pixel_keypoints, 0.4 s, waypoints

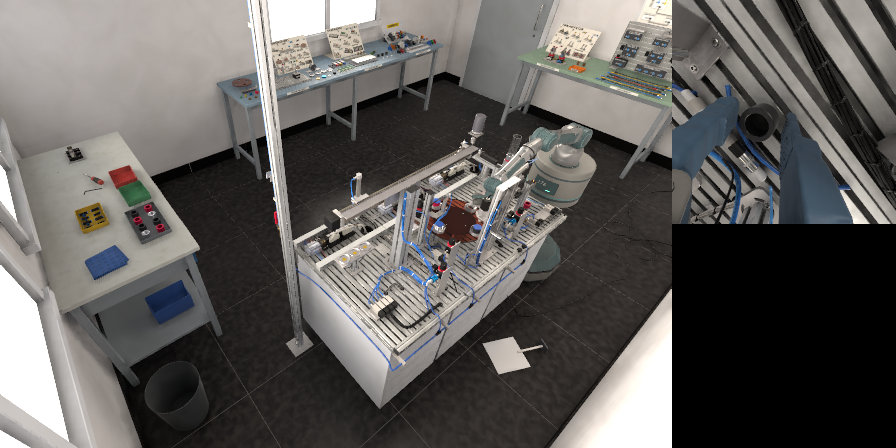R 860 -4 2097, 15 79 60, -94 -7 33, 54. Base. Camera 2240, 0 -73 -68

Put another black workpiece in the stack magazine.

R653471500656498502646497498 B500500500
